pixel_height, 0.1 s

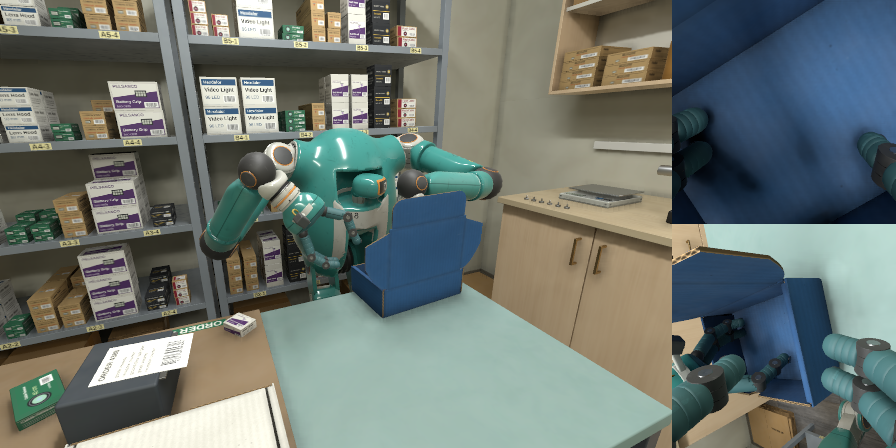R 8 252 619, 69 72 1, -71 69 -15, 47, tips 0 -33 145, 12 32 146, -12 31 146. L 174 371 693, -1 96 -29, -99 3 16, 92, tips 0 55 146, 12 -54 146, -12 -53 147. Base. Camera 392, -1 30 95, 100 3 0

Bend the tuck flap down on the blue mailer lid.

R335241162531506486499t500500500i500500500m500500500 L413285010501500499502t500500501i500501501m500497500
